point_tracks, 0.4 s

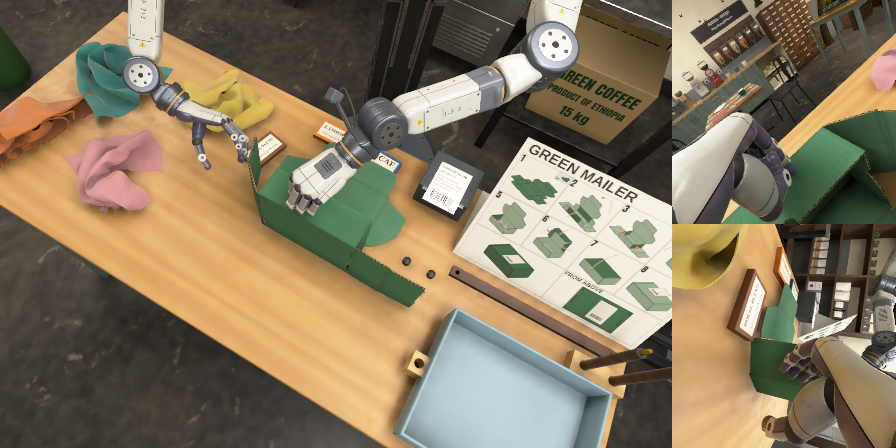R -246 -140 932, 20 94 29, 95 -26 19, 58, tips 15 11 124, 21 83 125, 4 83 125, -12 84 121, -27 86 109. L -76 -45 823, -38 50 78, 70 -39 60, 0, tips 21 -44 80, 18 -43 122, 6 -43 74, -10 -41 66, -22 -39 60. Base. Camera 884, 7 -43 -90
0: (207.0, 103.3, 0.898)
1: (205.0, 163.2, 0.925)
2: (240.2, 155.0, 0.940)
3: (0.015, 0.011, 0.124)
4: (0.021, 0.083, 0.125)
5: (0.004, 0.083, 0.125)
6: (-0.012, 0.084, 0.121)
7: (-0.027, 0.086, 0.109)
10: (317.2, 161.7, 0.730)
11: (299.4, 198.0, 0.829)
12: (291.6, 201.7, 0.817)
13: (0.021, -0.044, 0.080)
14: (0.018, -0.043, 0.122)
15: (0.006, -0.043, 0.074)
16: (-0.010, -0.041, 0.066)
17: (-0.022, -0.039, 0.060)
base: (0.000, 0.000, 0.000)

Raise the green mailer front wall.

0: (232.7, 102.8, 0.911)
1: (230.1, 162.0, 0.935)
2: (264.6, 153.7, 0.951)
3: (0.015, 0.010, 0.124)
6: (-0.012, 0.085, 0.121)
7: (-0.027, 0.085, 0.109)
10: (318.0, 167.7, 0.741)
11: (301.2, 202.6, 0.841)
12: (293.6, 206.5, 0.829)
14: (0.015, -0.045, 0.122)
15: (0.006, -0.043, 0.075)
